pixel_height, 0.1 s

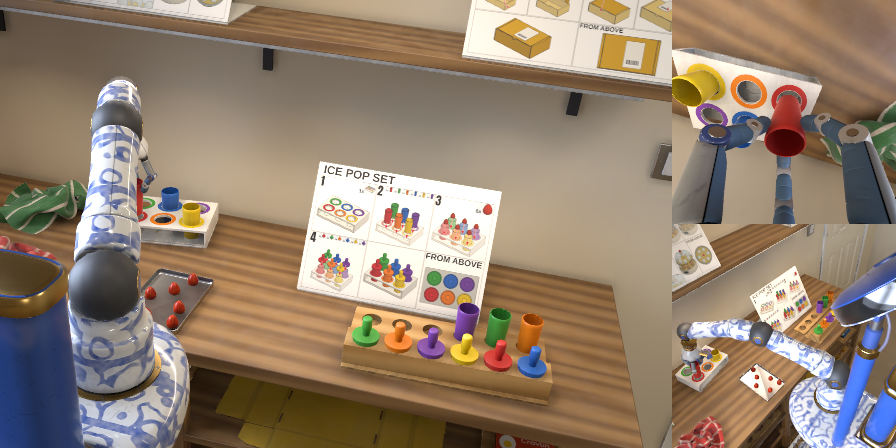R -432 816 1611, 3 99 15, -94 -3 34, 39, tips 0 -25 146, 25 15 146, -24 14 146. Base. Camera 957, 4 48 88, 100 -8 0

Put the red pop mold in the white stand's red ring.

R134195110500500501485t500510496i487492495m514494495 B500500500
